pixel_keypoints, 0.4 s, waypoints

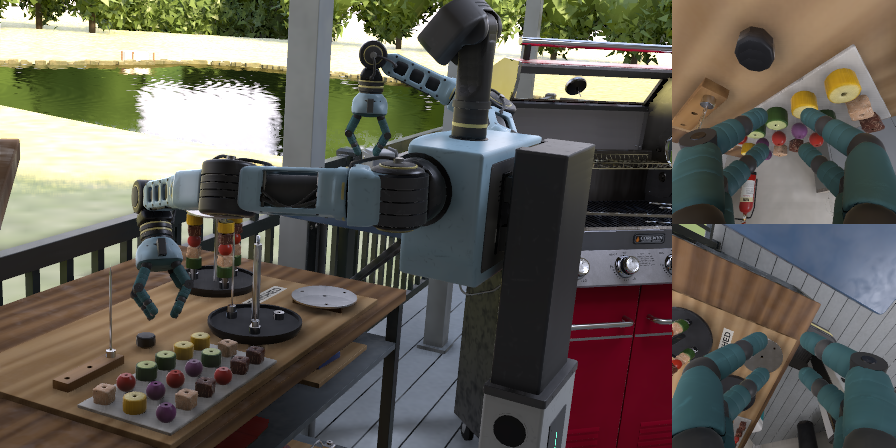R 73 -177 2008, -6 97 23, 100 6 0, 27, tips 19 -22 131, 19 22 131, -19 22 131, -19 -22 131. L -316 157 1556, 16 94 -29, 93 -4 37, 27, tips 19 22 131, 19 -22 131, -19 -22 131, -19 22 131. Base. Camera 639, 6 -97 -24

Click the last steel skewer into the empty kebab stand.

R533312500518386500541388500t500500500i500500500m500500500r500500500 L314550488312646476285640494t500500500i500500500m500501500r500499500 B500500500
